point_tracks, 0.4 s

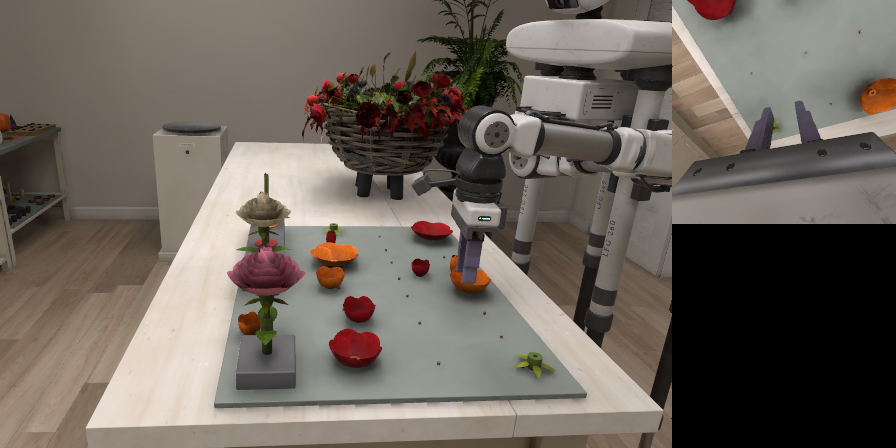R 209 74 823, -4 94 33, 2 -33 94, 31. Base. Camera 1381, 4 -94 -33
0: (475.5, 197.4, 0.783)
1: (469.0, 276.0, 0.798)
2: (461.9, 262.7, 0.847)
base: (0.000, 0.000, 0.000)

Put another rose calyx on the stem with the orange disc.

0: (531.8, 235.6, 0.754)
1: (523.5, 316.5, 0.769)
2: (514.2, 300.5, 0.817)
